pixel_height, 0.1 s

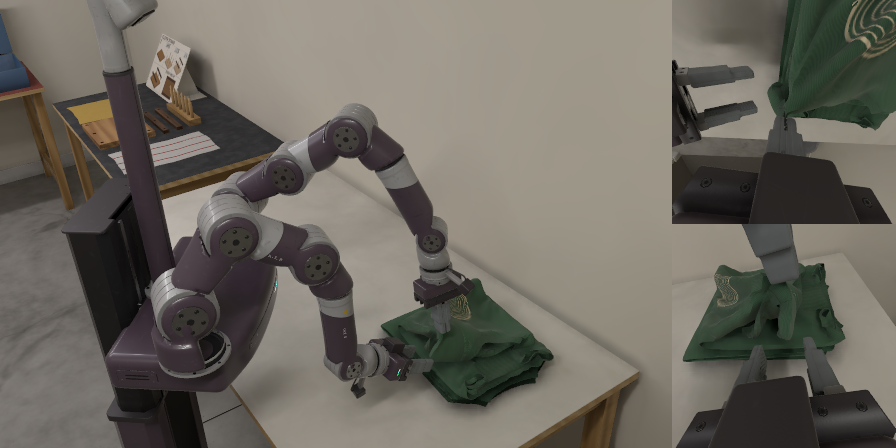R 122 1014 1139, 73 46 51, 57 0 -82, 47. L 177 940 1160, 10 99 -9, 89 -5 44, 2. Base. Camera 1137, -3 50 87, 100 6 0

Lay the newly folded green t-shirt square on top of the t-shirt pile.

R423354122500500500500 L441324197500500500498 B500500500
